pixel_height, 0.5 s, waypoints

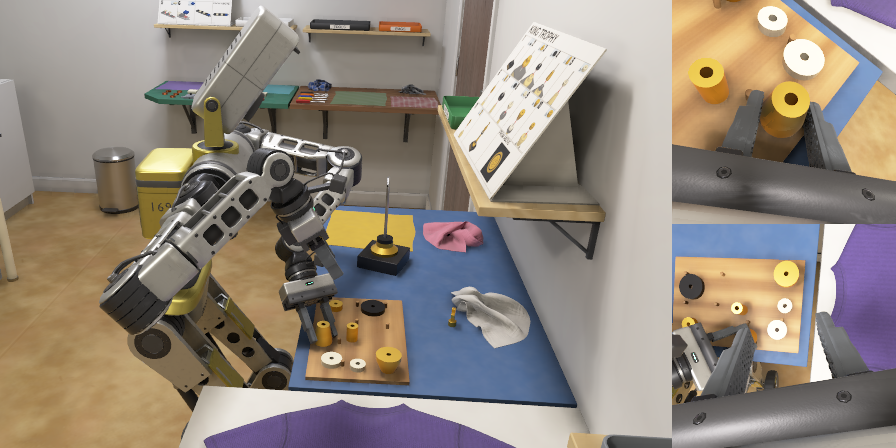R 4 497 952, 48 87 11, 22 0 -98, 55. L -10 721 1059, 35 65 -68, -89 0 -46, 36. Base. Camera 751, 1 41 91, 100 -2 0

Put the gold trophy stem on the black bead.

R330262254 L325282143500503499494 B500500500
